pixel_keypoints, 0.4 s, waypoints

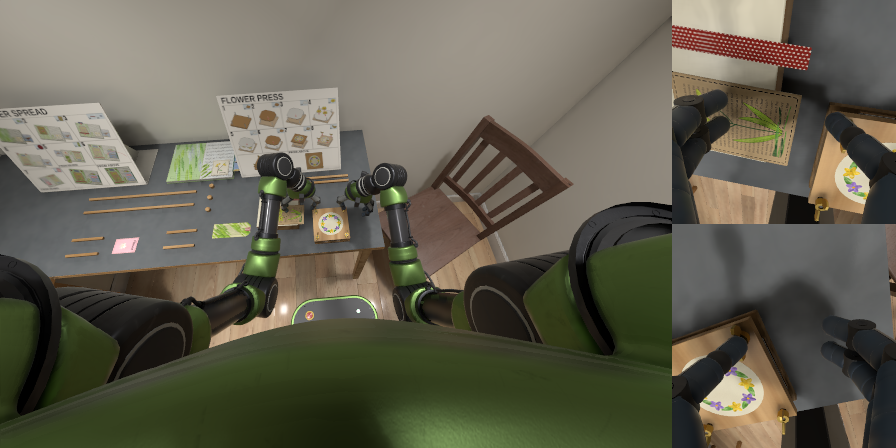R 67 -55 828, -6 40 92, 98 19 -2, 59, tips 0 -39 145, 12 38 146, -12 37 147. L -129 -63 824, -15 42 89, 98 -2 17, 77, tips 0 43 146, 12 -52 147, -12 -52 147. Base. Camera 782, 0 -42 -91

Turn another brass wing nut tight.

R519455525504477524528483517t500486502i500500500m500500500 L469445503483472505452472501t500518498i500500500m500499500 B500500500
